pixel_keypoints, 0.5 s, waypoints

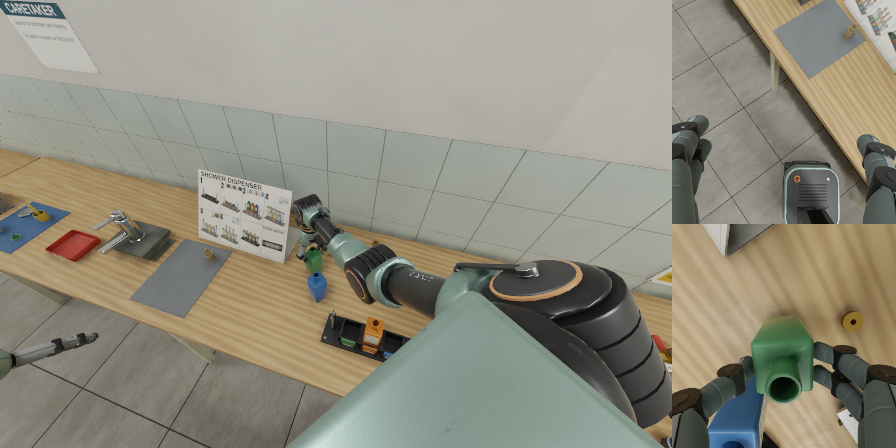R -83 111 913, 0 68 74, 74 -50 46, 47, tips 0 -32 146, 12 31 146, -12 31 147. L -504 238 420, -20 34 92, 82 -45 34, 126, tips 0 75 145, 12 -74 147, -12 -74 147. Base. Head -35 47. Camera 1677, 0 -68 -73

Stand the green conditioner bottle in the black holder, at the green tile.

R484508460483550462487532466t500518495i500486497m500486497 L126735500 B500501500 E501499
